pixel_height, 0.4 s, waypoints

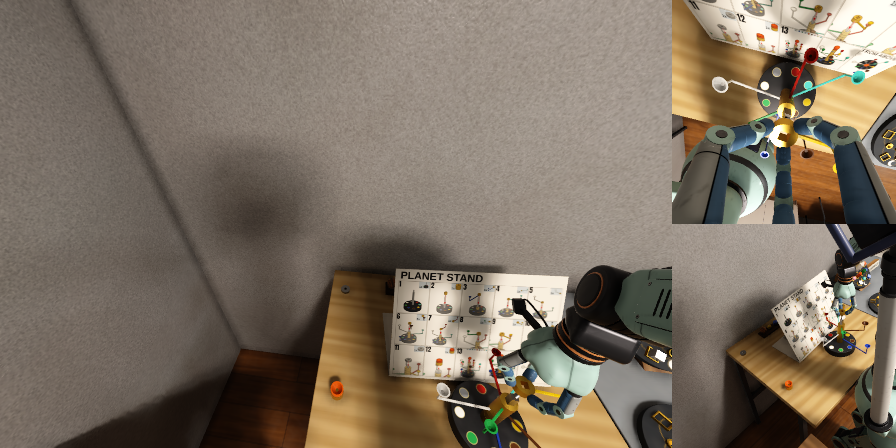R 346 505 175, -2 100 0, 94 2 -35, 27, tips 0 -21 146, 18 10 146, -19 10 146. Base. Camera 733, 0 61 79, 100 0 0

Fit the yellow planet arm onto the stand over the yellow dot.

R527386226499500499486t500508497i489494495m511494495 B500500500
